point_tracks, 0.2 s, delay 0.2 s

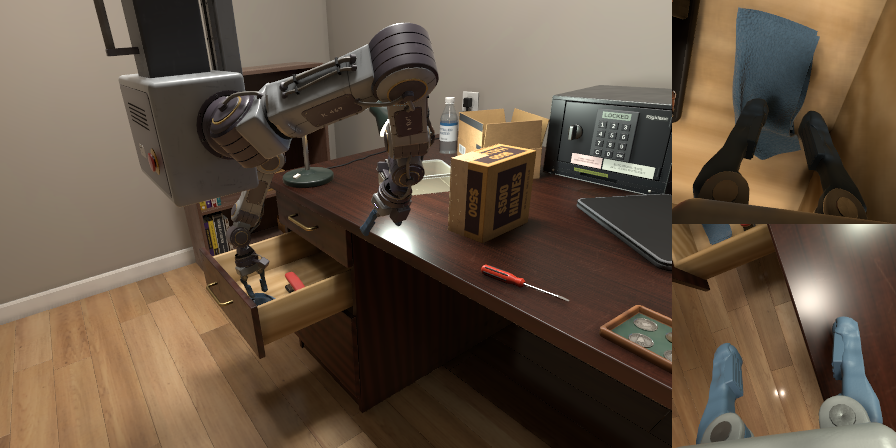R 102 1 967, -18 62 76, 88 -25 41, 72. L -239 201 1321, 27 93 26, -82 36 -44, 26. Base. Camera 1194, -7 -91 -40
0: (396.2, 186.4, 0.876)
1: (363.3, 228.7, 0.949)
2: (397.6, 218.5, 0.986)
10: (243.8, 253.3, 1.290)
11: (249.7, 292.3, 1.311)
12: (263.3, 285.8, 1.331)
base: (0.000, 0.000, 0.000)

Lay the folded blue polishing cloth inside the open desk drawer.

0: (396.2, 186.4, 0.876)
1: (363.3, 228.6, 0.949)
2: (397.6, 218.4, 0.986)
10: (236.1, 228.9, 1.224)
11: (242.9, 267.4, 1.268)
12: (256.7, 260.1, 1.287)
